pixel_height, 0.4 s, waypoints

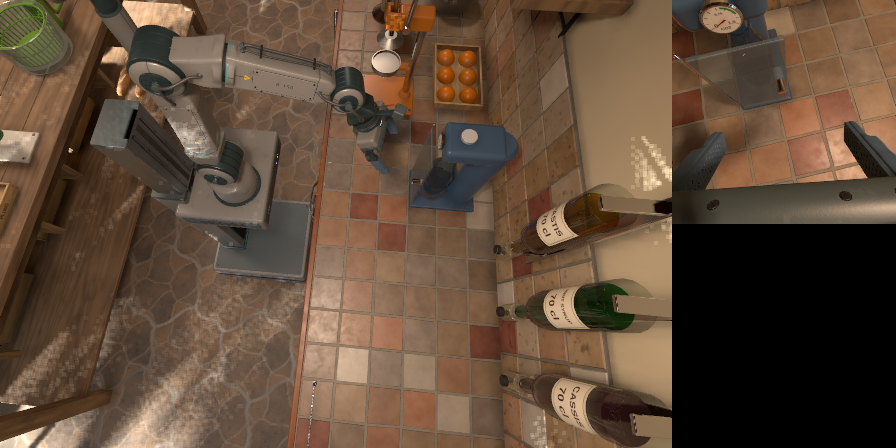R 129 757 429, 50 86 -12, -24 0 -97, 110. Camera 1069, -1 96 29, 100 1 0

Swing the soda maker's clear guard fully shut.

done
